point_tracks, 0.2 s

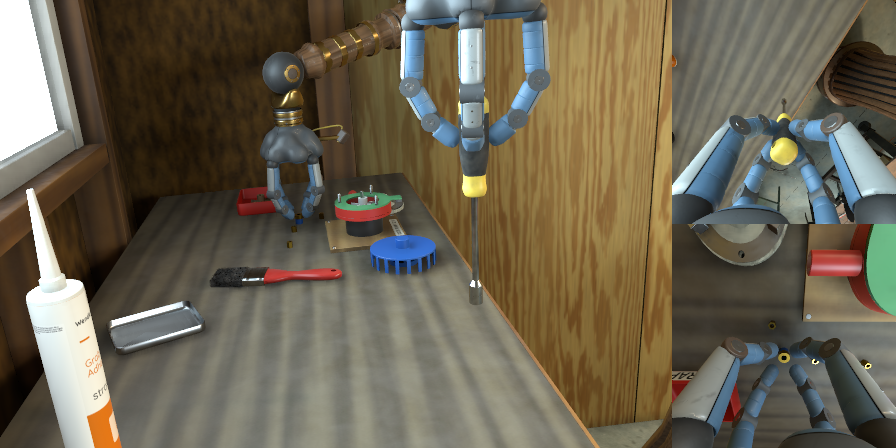R -82 -34 1370, 8 94 32, -65 29 -70, 31, tips 0 -25 179, 25 0 179, 0 25 179, -25 0 179. L 141 -96 657, 8 94 32, 21 -33 92, 26, tips 0 23 177, 22 0 178, 1 -23 178, -21 0 178. Base. Camera 1383, -9 -94 -32
0: (290.8, 151.7, 1.332)
1: (304.8, 203.7, 1.388)
2: (288.4, 210.2, 1.353)
3: (0.000, -0.025, 0.179)
4: (0.025, 0.000, 0.179)
5: (0.000, 0.025, 0.179)
6: (-0.025, 0.000, 0.179)
10: (471.4, 5.2, 0.618)
11: (473.3, 124.4, 0.678)
12: (472.6, 133.5, 0.636)
13: (0.000, 0.023, 0.177)
14: (0.022, 0.000, 0.178)
15: (0.001, -0.023, 0.178)
16: (-0.021, 0.000, 0.178)
base: (0.000, 0.000, 0.000)

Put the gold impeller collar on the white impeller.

0: (291.3, 156.4, 1.336)
1: (305.3, 208.0, 1.392)
2: (288.9, 214.7, 1.356)
10: (471.7, 4.6, 0.618)
11: (473.4, 125.2, 0.672)
12: (473.0, 131.3, 0.643)
13: (0.002, 0.007, 0.168)
14: (0.004, -0.003, 0.169)
15: (0.002, 0.001, 0.164)
16: (-0.006, 0.001, 0.170)
